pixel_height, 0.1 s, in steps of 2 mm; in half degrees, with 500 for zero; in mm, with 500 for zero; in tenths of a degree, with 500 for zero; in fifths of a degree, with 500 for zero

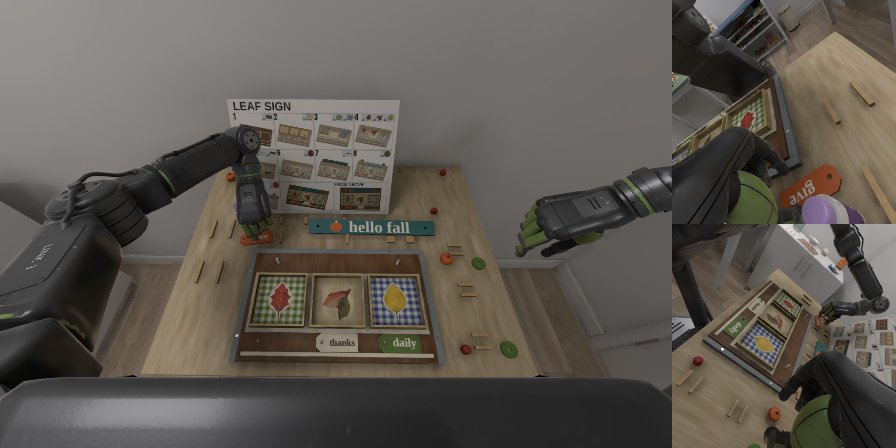R 360 409 215, 0 100 -1, -100 0 1, 18, tips 15 23 124, 16 70 126, 6 43 74, -10 40 66, -21 39 59. L -211 562 362, 0 100 -2, -15 3 99, 21, tips 15 -22 124, 16 -72 126, 6 -43 74, -10 -40 66, -21 -39 59. Base. Head 0 56. Camera 1406, 0 83 56, 100 0 0

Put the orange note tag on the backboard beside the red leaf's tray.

R534251498500500500501t500500500i500500500m500500500r500500500l501500500 L256233414499499500501t500500500i500500500m500500500r500500500l500500499 B500500500 E501500
